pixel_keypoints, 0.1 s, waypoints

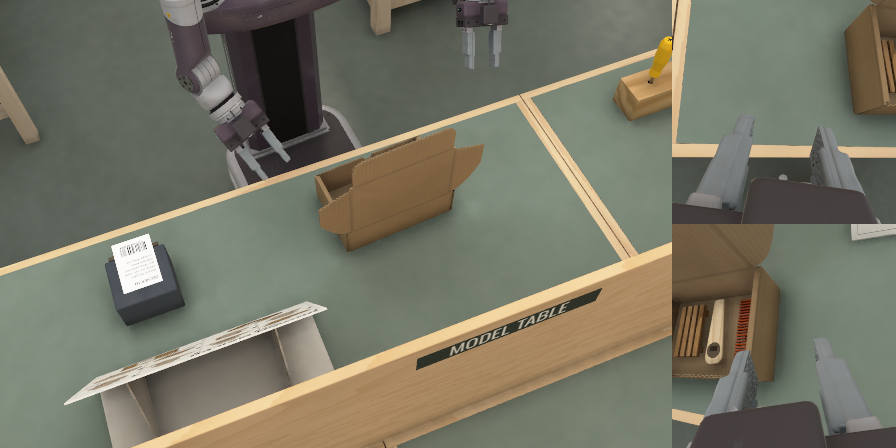R -122 -115 1512, 60 74 30, -77 64 -6, 45. L 304 -338 1628, 6 95 29, -97 12 -21, 45. Base. Camera 1380, -4 -53 -85

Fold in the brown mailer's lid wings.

R387405473453420464439467460 L667216479632295465663309459 B500500500
